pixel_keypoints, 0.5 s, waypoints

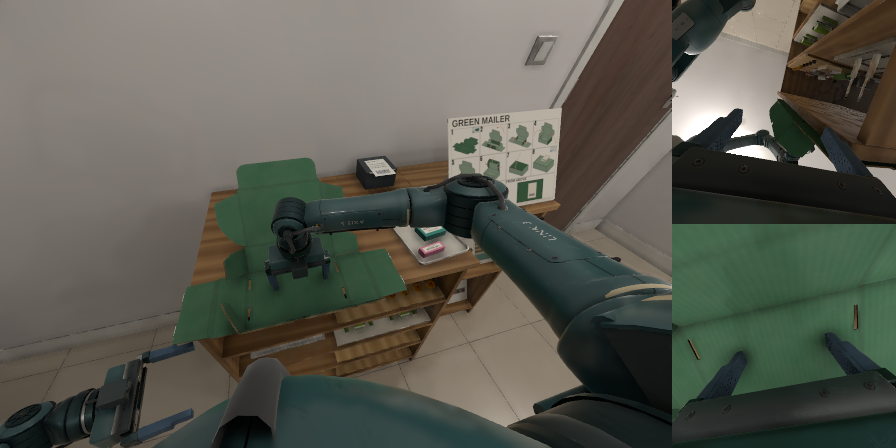R -85 134 573, -2 69 73, 97 -17 19, 110. L -285 294 449, 91 -14 40, -39 -61 69, 110. Base. Head -15 42. Camera 498, 0 -74 -67

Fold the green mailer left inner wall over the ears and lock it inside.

R461540511437594506492575509 L245717396344644438333757420 B500500500 E502500
